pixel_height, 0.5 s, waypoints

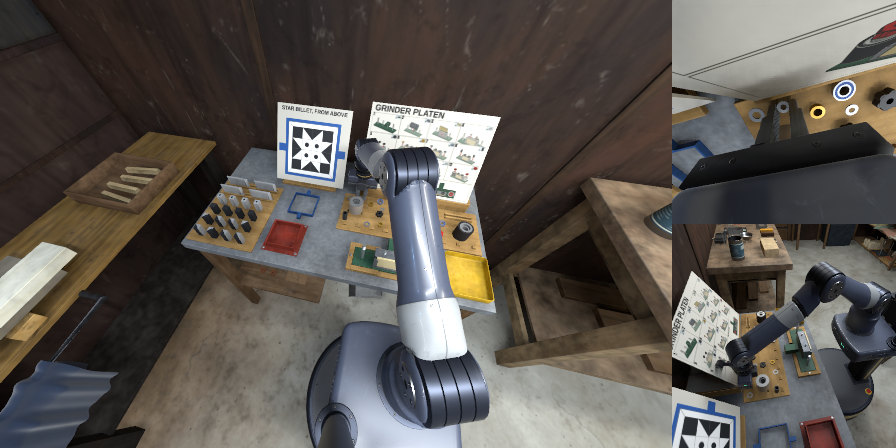R 104 676 629, 0 100 0, 97 0 -23, 17. Base. Camera 703, 0 81 59, 100 0 0

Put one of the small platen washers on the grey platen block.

R363188092500500500492 B500500500
